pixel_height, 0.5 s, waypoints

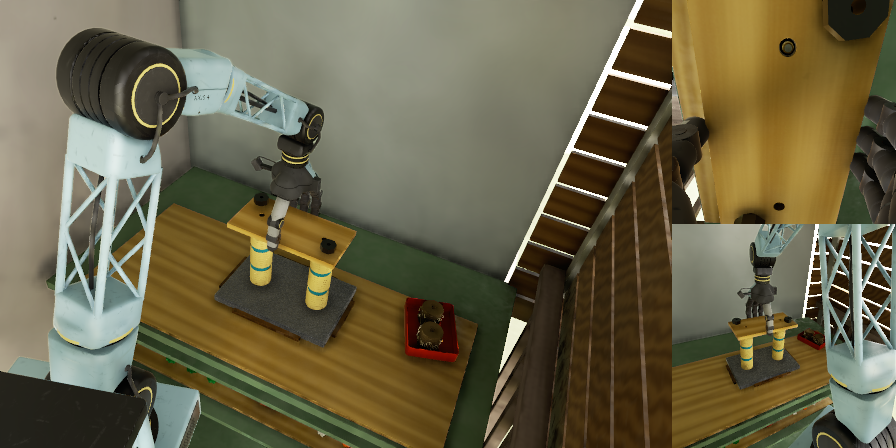R -18 795 951, 0 100 0, 41 0 91, 134, tips 0 -80 177, 30 77 179, 0 77 179, -30 77 178. Camera 1062, 8 64 77, 99 -12 0

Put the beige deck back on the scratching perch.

R288225256500500499485t500518503i500490502m500490502r500489502
